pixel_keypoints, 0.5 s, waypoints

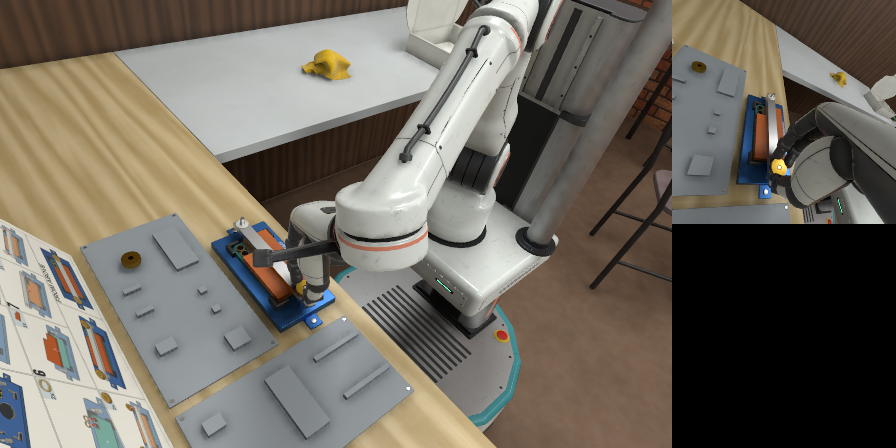R -44 92 711, -14 72 68, -24 -69 68, 20, tips 22 44 176, 34 86 178, 9 84 178, -15 60 80, -31 59 72. Base. Camera 616, 12 -73 -67

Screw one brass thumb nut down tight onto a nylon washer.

R477505500464595509477583490t501517495i498490497m499493497r500500500l501500500 B500500500
